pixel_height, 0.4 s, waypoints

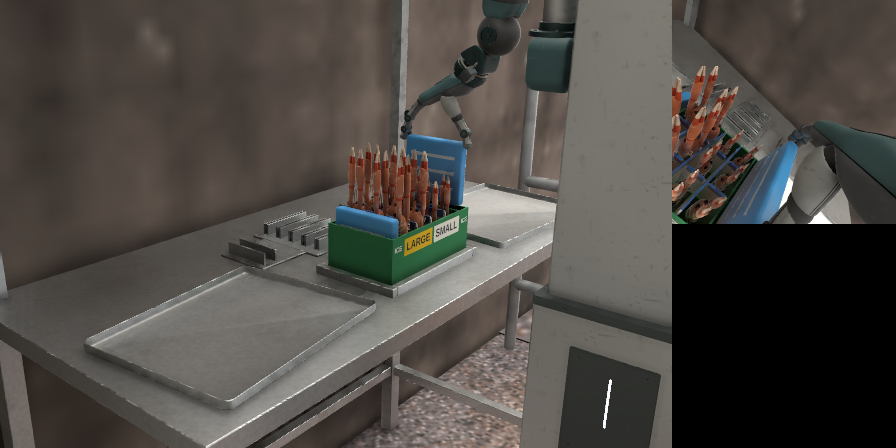R 195 299 1400, 1 100 1, -76 0 65, 96, tips 15 -24 116, 21 117 117, 5 117 119. Base. Camera 522, 0 32 95, 100 0 0

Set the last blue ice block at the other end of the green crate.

R434145214t500513505i500485505m500490503 B500500500
